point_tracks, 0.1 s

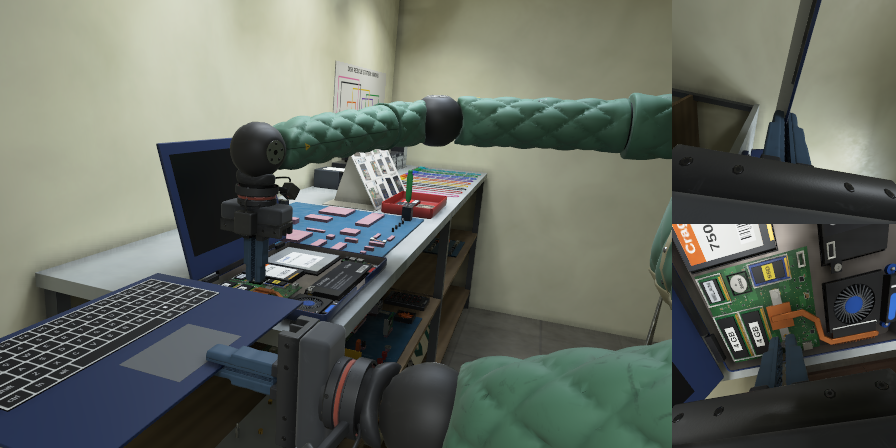R -136 83 860, -5 97 23, 93 14 -35, 6. L -113 135 501, -93 -13 35, 5 -97 -23, 3. Base. Camera 343, 6 -97 -23
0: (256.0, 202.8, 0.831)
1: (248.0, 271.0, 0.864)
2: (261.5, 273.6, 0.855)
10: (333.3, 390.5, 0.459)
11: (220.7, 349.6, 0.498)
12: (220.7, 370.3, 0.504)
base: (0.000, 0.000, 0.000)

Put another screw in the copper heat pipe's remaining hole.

0: (255.7, 207.2, 0.831)
1: (249.2, 275.5, 0.862)
2: (259.5, 277.6, 0.855)
10: (333.1, 391.4, 0.459)
11: (220.7, 350.4, 0.498)
12: (220.5, 368.8, 0.503)
